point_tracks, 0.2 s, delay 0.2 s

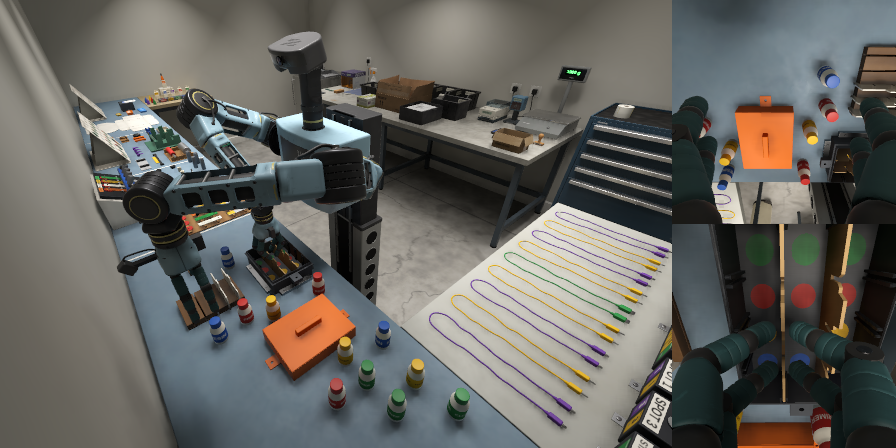R -223 96 1050, 3 82 57, 79 -37 49, 9, tips 19 -14 130, 19 12 131, -19 12 131, -19 -13 130. L -290 136 627, 3 82 58, -62 -44 65, 112, tips 19 66 131, 19 -66 131, -19 -66 131, -19 66 131. Base. Camera 768, -3 -82 -57
0: (263.8, 222.1, 0.982)
1: (265.7, 252.9, 1.043)
2: (273.3, 249.3, 1.057)
3: (0.019, -0.014, 0.130)
4: (0.019, 0.012, 0.131)
5: (-0.019, 0.012, 0.131)
6: (-0.019, -0.013, 0.130)
10: (173.0, 244.2, 0.557)
11: (183.1, 272.4, 0.670)
12: (203.5, 310.3, 0.584)
13: (0.019, 0.066, 0.131)
14: (0.019, -0.066, 0.131)
15: (-0.019, -0.066, 0.131)
16: (-0.019, 0.066, 0.131)
base: (0.000, 0.000, 0.000)

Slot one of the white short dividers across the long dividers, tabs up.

0: (239.7, 216.1, 0.947)
1: (243.8, 251.0, 0.995)
2: (255.0, 246.0, 1.014)
3: (0.019, -0.019, 0.131)
4: (0.019, 0.018, 0.131)
5: (-0.019, 0.018, 0.132)
6: (-0.019, -0.018, 0.131)
10: (173.2, 243.9, 0.558)
11: (183.1, 272.2, 0.670)
12: (203.5, 310.0, 0.584)
